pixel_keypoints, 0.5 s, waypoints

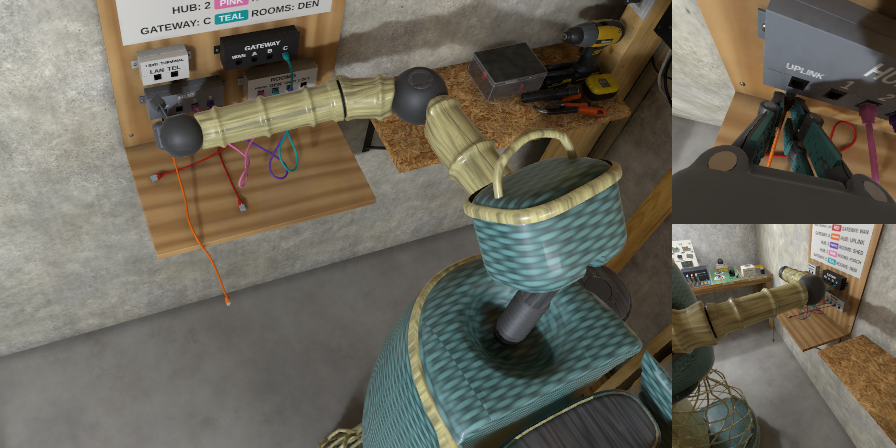R -385 -212 1624, -34 -16 93, 92 -24 30, 12. Base. Camera 2260, 12 -56 -82

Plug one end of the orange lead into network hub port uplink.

R344402516327363500336361498 B500500500
